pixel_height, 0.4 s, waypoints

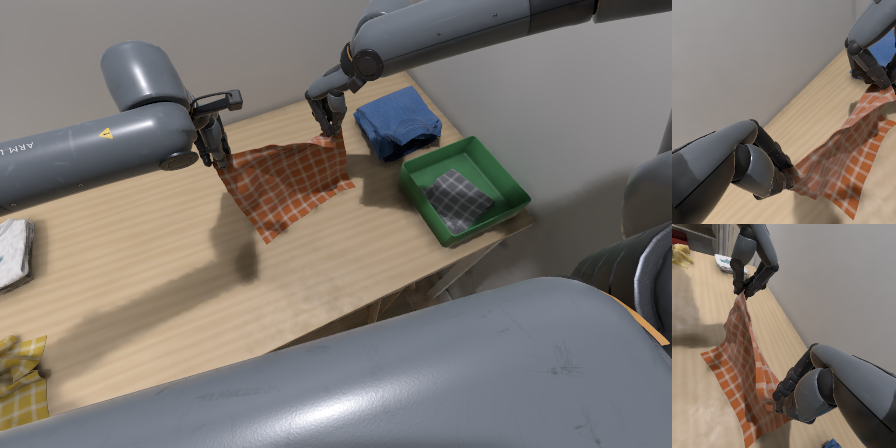R -12 468 459, 8 98 -17, -88 15 46, 0, tips 12 39 124, 23 47 124, 6 52 127, -13 47 120. L -209 449 369, 9 98 -19, 25 -20 -95, 0, tips 14 -39 124, 24 -51 125, 6 -52 126, -13 -48 121. Base. Camera 666, 0 89 46, 100 0 0

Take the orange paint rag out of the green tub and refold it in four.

R319132124505499501500t508529487i499486494m500487494r499500500 L226160142504497502500t506471487i498519491m500511494r500499500 B500500500
